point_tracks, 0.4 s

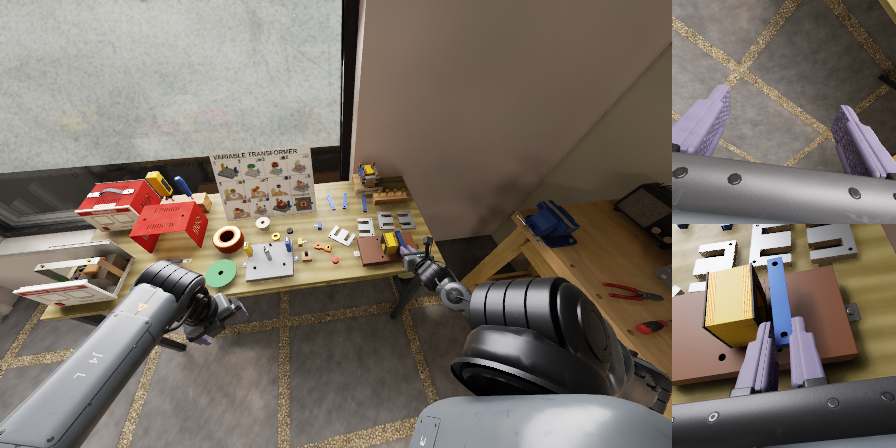R 270 102 863, -11 -27 96, 99 -11 8, 16. L -296 272 600, 0 61 80, 78 -50 38, 94. Base. Head -58 52. Camera 1671, 0 -62 -79
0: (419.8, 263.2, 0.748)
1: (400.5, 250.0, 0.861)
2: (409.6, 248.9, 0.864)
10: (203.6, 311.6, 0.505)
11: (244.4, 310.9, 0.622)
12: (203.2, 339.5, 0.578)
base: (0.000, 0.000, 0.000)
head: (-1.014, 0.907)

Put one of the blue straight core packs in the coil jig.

0: (417.4, 264.9, 0.758)
1: (400.7, 251.4, 0.872)
2: (405.7, 250.8, 0.874)
10: (203.9, 311.4, 0.505)
11: (244.6, 310.7, 0.622)
12: (203.5, 339.3, 0.579)
